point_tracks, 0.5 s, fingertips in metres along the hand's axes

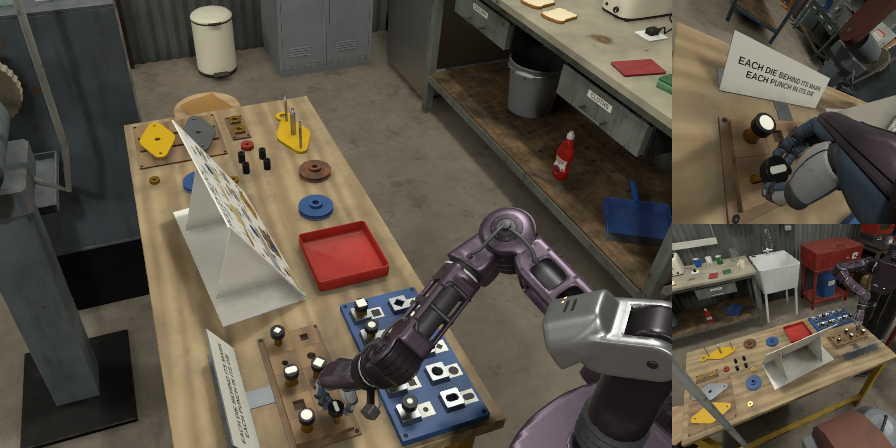R 0 321 1109, -1 76 65, -89 -30 33, 24, tips 13 19 105, 20 56 106, 6 55 106, -8 34 56, -18 33 50. Base. Camera 1843, 1 -76 -65
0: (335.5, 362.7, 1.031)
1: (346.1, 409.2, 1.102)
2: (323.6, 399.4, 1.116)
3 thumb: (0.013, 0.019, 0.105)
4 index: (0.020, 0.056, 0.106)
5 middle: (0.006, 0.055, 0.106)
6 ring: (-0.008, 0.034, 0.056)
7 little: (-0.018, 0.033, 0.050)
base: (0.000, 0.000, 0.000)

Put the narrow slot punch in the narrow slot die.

0: (337.4, 351.5, 1.017)
1: (343.7, 397.4, 1.091)
2: (329.7, 391.4, 1.100)
3 thumb: (0.013, 0.034, 0.102)
4 index: (0.019, 0.047, 0.104)
5 middle: (0.005, 0.049, 0.103)
6 ring: (-0.008, 0.034, 0.051)
7 little: (-0.017, 0.033, 0.047)
